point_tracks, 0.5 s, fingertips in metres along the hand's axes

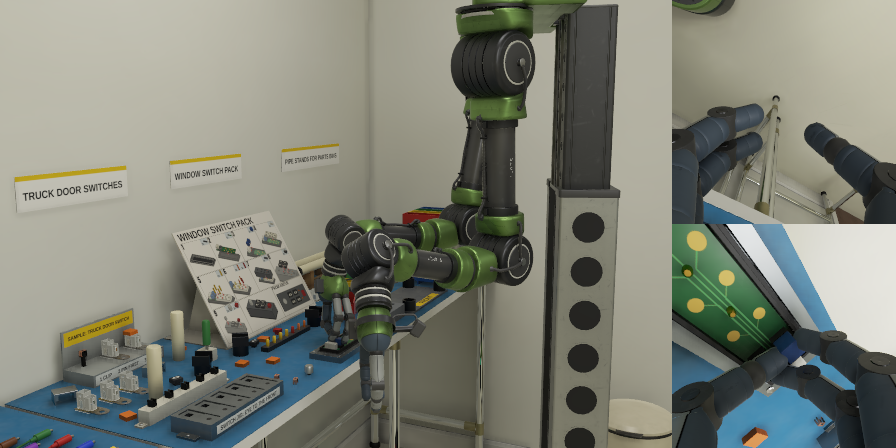R 1 257 1667, 7 95 -30, 51 -29 -81, 0, tips 0 -6 141, 12 15 147, -12 -4 141. L 64 285 1216, 1 99 16, 5 16 -99, 29, tips 0 24 145, 12 -23 146, -12 -23 146. Base. Camera 545, -1 -99 -16
0: (331.8, 284.8, 1.703)
1: (333.2, 337.3, 1.675)
2: (337.7, 335.9, 1.659)
3 thumb: (0.000, -0.006, 0.141)
4 index: (0.012, 0.015, 0.147)
5 middle: (-0.012, -0.004, 0.141)
10: (373.3, 325.6, 1.197)
11: (375.0, 401.6, 1.192)
12: (372.1, 390.0, 1.241)
13 thumb: (0.000, 0.024, 0.145)
14 index: (0.012, -0.023, 0.146)
15 middle: (-0.012, -0.023, 0.146)
base: (0.000, 0.000, 0.000)

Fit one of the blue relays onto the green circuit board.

0: (331.6, 284.3, 1.702)
1: (333.0, 336.8, 1.675)
2: (337.5, 335.4, 1.658)
3 thumb: (0.000, -0.009, 0.142)
4 index: (0.012, 0.018, 0.147)
5 middle: (-0.012, -0.001, 0.141)
10: (372.8, 325.8, 1.197)
11: (374.6, 401.8, 1.192)
12: (371.6, 390.2, 1.240)
